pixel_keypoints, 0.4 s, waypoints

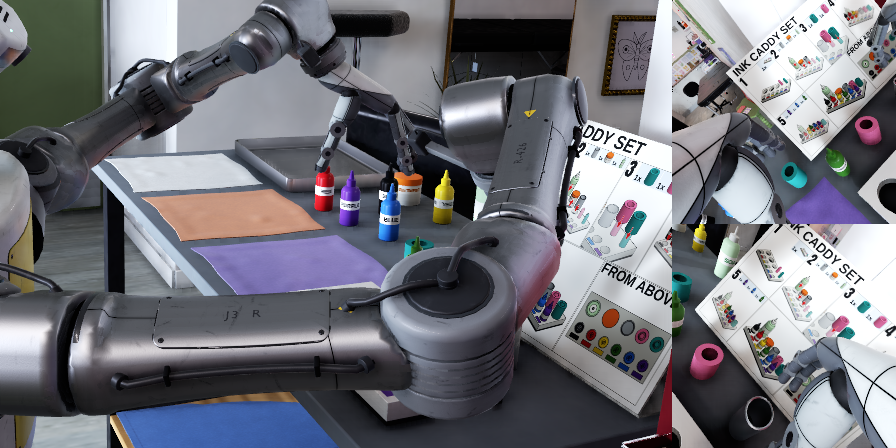R 207 63 1160, -6 95 30, 73 -16 66, 71, tips 12 8 134, 26 95 136, 6 95 135, -11 44 71. L 41 -83 1382, -6 95 31, -97 1 -23, 104, tips 9 10 133, 25 -112 135, 6 -113 135, -11 -113 131. Base. Camera 525, 6 -95 -31

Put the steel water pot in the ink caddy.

R682447514647604511692578516t500500500i500500500m500500501r500500500 L534284500 B500500500
